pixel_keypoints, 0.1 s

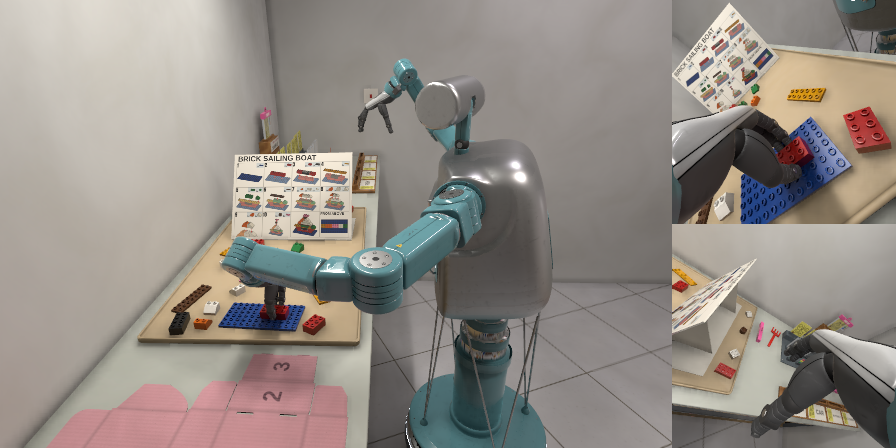R 144 -345 1521, 5 92 39, -89 -14 44, 96, tips 15 -12 123, 21 106 124, 4 106 125. L -146 205 1007, 6 91 40, -13 40 -90, 29, tips 14 -24 124, 23 -67 125, 5 -68 125. Base. Camera 617, -5 -92 -40

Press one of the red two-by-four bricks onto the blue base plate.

R538307500 L433560500436634496442614503t500501500i501498500m500498500 B500500500
